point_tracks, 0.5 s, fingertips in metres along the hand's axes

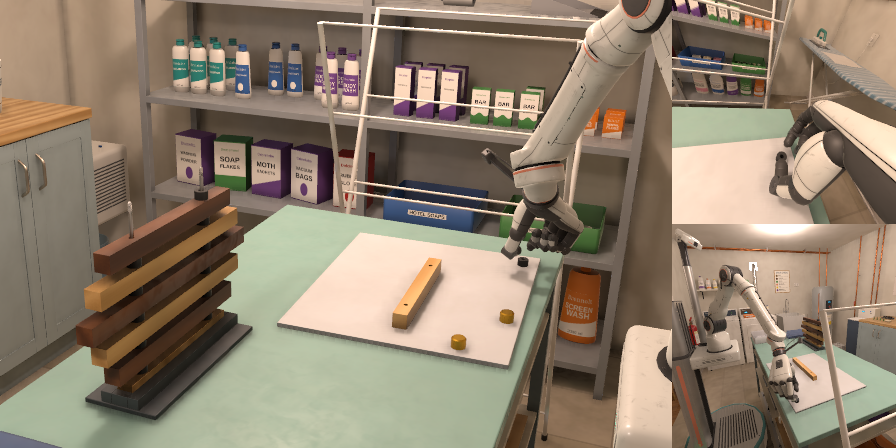R 382 61 1687, -25 78 57, 77 -20 60, 15, tips 24 41 154, 25 92 155, 9 61 104, -14 57 92, -30 55 84. Base. Camera 664, 2 -94 -34
0: (544.4, 206.3, 1.619)
1: (516.1, 254.7, 1.677)
2: (526.8, 251.1, 1.698)
3 thumb: (0.024, 0.041, 0.154)
4 index: (0.025, 0.092, 0.155)
5 middle: (0.009, 0.061, 0.104)
6 ring: (-0.014, 0.057, 0.092)
7 little: (-0.030, 0.055, 0.084)
base: (0.000, 0.000, 0.000)

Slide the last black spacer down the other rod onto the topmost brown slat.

0: (544.0, 219.5, 1.634)
1: (515.8, 267.0, 1.692)
2: (526.8, 263.1, 1.714)
3 thumb: (0.024, 0.040, 0.155)
4 index: (0.024, 0.093, 0.157)
5 middle: (0.009, 0.061, 0.106)
6 ring: (-0.014, 0.057, 0.094)
7 little: (-0.030, 0.055, 0.085)
